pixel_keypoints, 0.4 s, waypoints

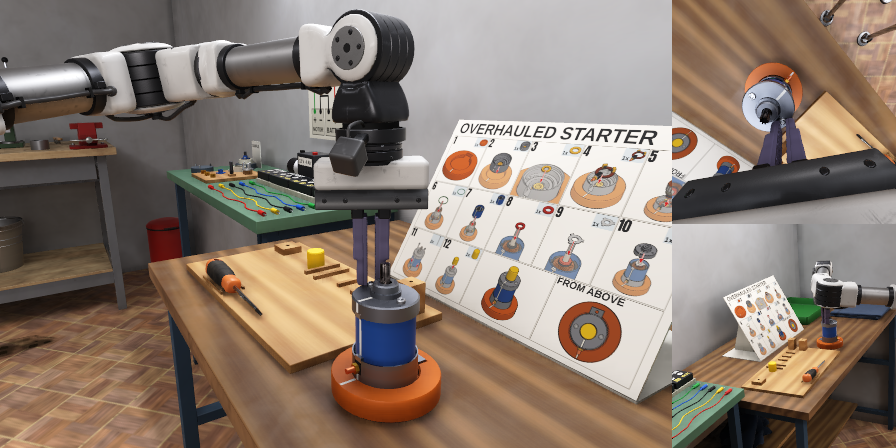R 38 51 497, 2 97 25, -100 0 7, 8. Camera 298, -2 -97 -25

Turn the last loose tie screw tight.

R530403495547565518513577473
